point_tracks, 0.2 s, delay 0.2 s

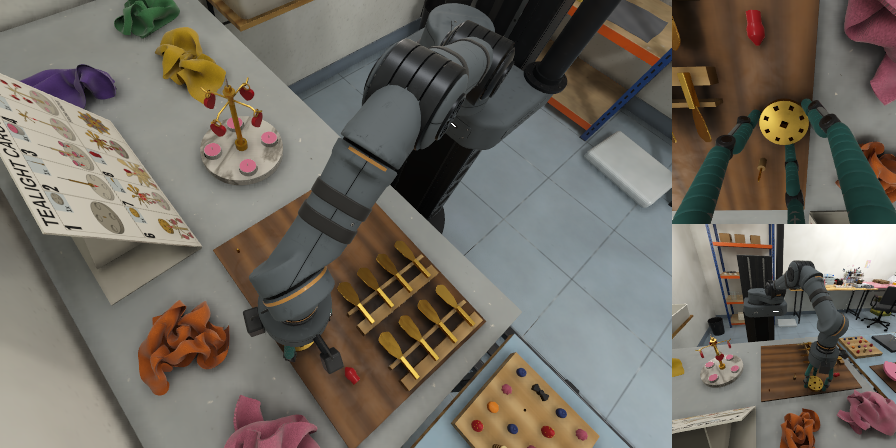R -70 194 655, -7 45 89, -18 87 -46, 73. Base. Camera 700, 8 -45 -89
0: (295.4, 313.9, 0.548)
1: (302.6, 303.9, 0.676)
2: (291.1, 354.8, 0.634)
base: (0.000, 0.000, 0.000)

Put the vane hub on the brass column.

0: (278.2, 270.9, 0.526)
1: (290.2, 271.8, 0.652)
2: (274.3, 316.8, 0.613)
